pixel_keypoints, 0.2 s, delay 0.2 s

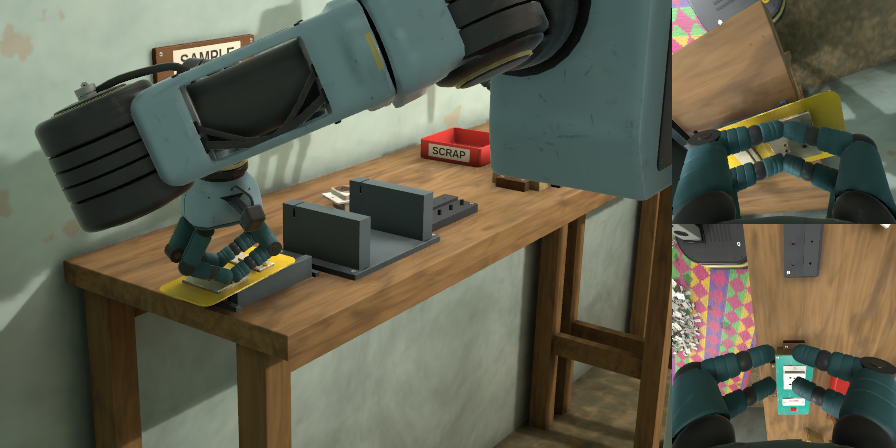R 264 -177 1501, 0 95 31, -79 -19 59, 14, tips 19 -15 109, 19 15 109, -19 15 109, -19 -15 110. L -124 63 1134, -1 89 45, -87 21 -45, 0, tips 19 6 109, 19 -6 109, -19 -5 108, -19 5 108. Base. Camera 434, 0 -95 -31

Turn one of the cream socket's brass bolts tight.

R681197500686322501668318499t500500500i500500500m500500500r500500500 L391437501396581508412583495t500488490i500517485m500516485r500484486 B500500500
